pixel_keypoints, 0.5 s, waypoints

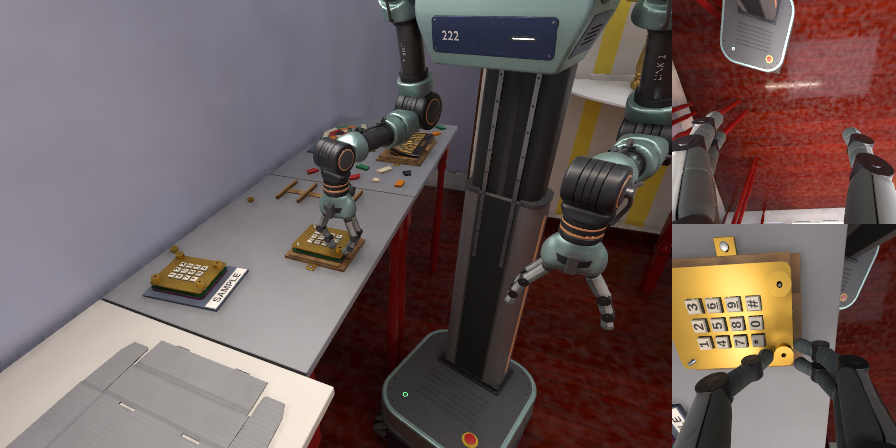R 9 52 991, 6 85 53, 90 18 -39, 22, tips 0 -20 145, 12 19 147, -12 19 147. L 381 143 689, 6 85 53, 85 23 -47, 126, tips 0 75 145, 12 -74 147, -12 -74 147. Base. Camera 621, -6 -85 -53

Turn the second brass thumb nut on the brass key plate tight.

R500466500497533483508526516t500500500i500500500m500499500 L736537500 B500500500
